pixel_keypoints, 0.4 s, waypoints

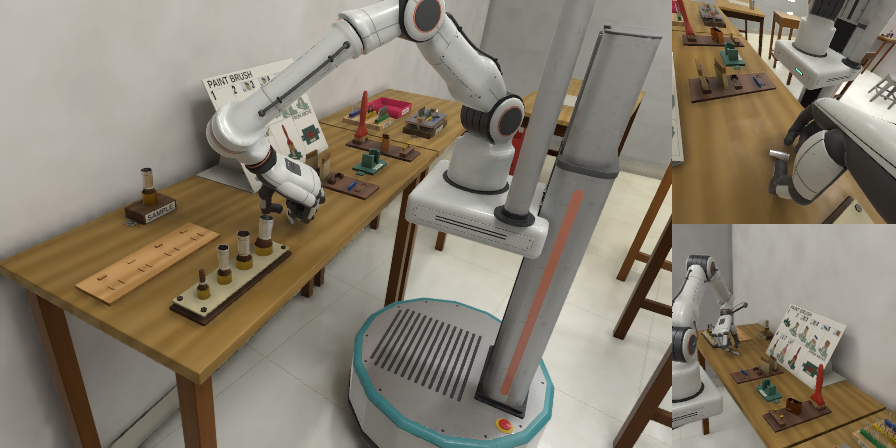R -109 -25 1073, -19 64 74, 96 -2 27, 17, tips 24 40 155, 24 94 157, 9 62 105, -14 57 94, -30 56 85. Base. Camera 535, 8 -87 -49

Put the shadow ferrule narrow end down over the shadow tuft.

R459435500446487503458486503t500500500i500499500m500500500r500500499l500500500 B500500500
